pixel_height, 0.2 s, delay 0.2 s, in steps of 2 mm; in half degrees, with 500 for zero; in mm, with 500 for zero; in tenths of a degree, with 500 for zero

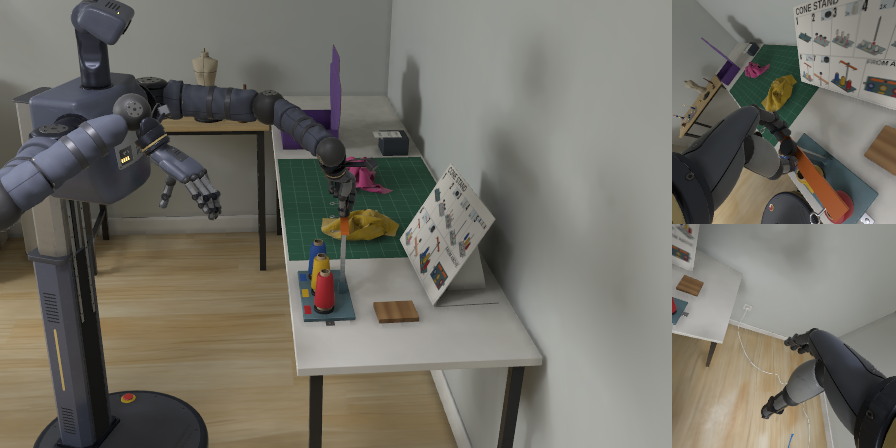R -286 655 1472, 0 100 0, 96 0 -26, 96, tips 15 -12 123, 21 106 124, 4 106 125, -13 107 122, -28 104 102. L 45 852 1922, -1 100 0, -28 -1 -96, 34, tips 15 -22 124, 24 -71 125, 7 -71 125, -10 -40 66, -22 -39 59. Base. Camera 1903, 1 42 91, 100 -2 0

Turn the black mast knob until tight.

R189205624500500500500 L344208525501490500500t500500500i500501500m500500500r500500500l500500499 B500500500
